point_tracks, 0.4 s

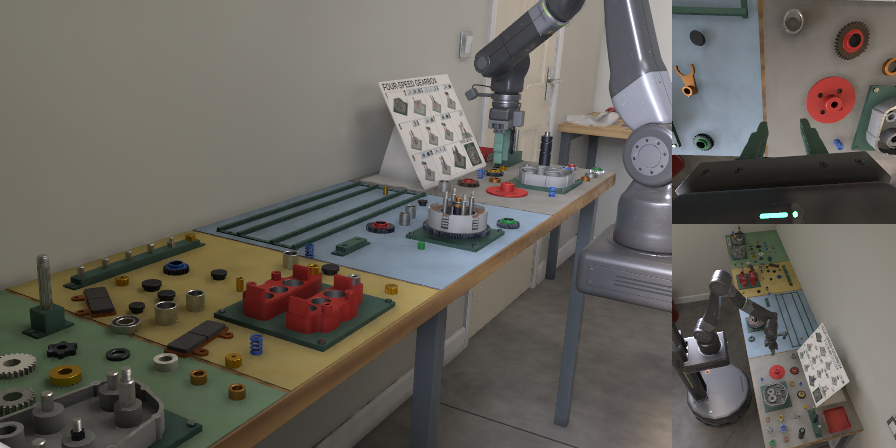R 398 -162 1790, -3 96 26, 44 -22 87, 46. Base. Camera 1283, 3 -96 -27
0: (504.2, 105.9, 1.758)
1: (496.4, 157.9, 1.761)
2: (503.2, 153.9, 1.818)
base: (0.000, 0.000, 0.000)

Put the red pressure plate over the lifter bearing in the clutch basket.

0: (511.9, 112.8, 1.842)
1: (504.5, 162.4, 1.847)
2: (510.1, 158.2, 1.904)
